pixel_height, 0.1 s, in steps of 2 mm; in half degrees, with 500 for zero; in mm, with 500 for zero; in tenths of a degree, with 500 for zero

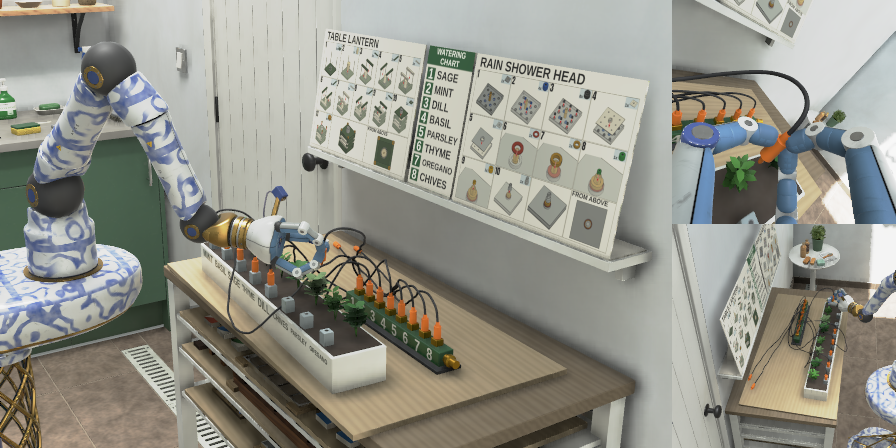R -19 547 1509, 96 13 -26, -26 -4 -96, 6, tips 0 -15 132, 6 7 131, -6 7 131. Base. Camera 1623, 0 31 95, 100 0 0

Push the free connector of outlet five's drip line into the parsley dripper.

R313274519490493496494t500518488i484487484m516487483 B500500500
